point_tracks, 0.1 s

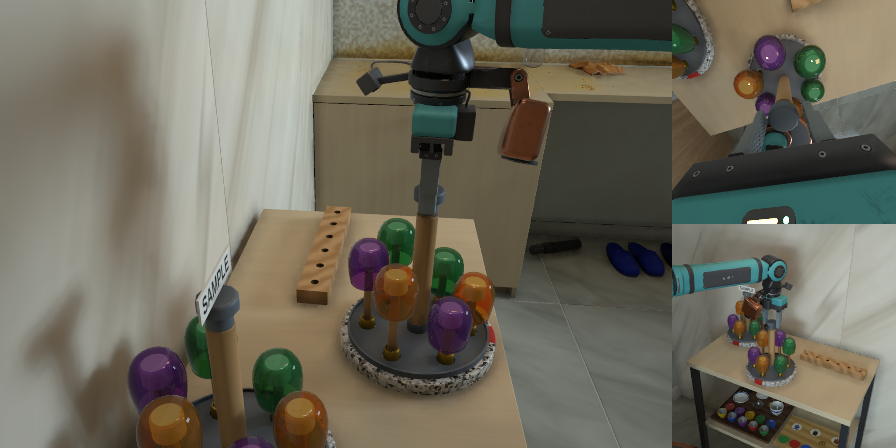R 117 -38 704, 0 88 47, 21 -46 86, 50. Camera 1316, 0 -88 -47
0: (436.4, 98.7, 0.647)
1: (426.0, 204.7, 0.674)
2: (429.6, 181.5, 0.734)

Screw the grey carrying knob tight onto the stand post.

0: (435.7, 99.0, 0.647)
1: (439.4, 204.9, 0.674)
2: (416.5, 181.9, 0.734)
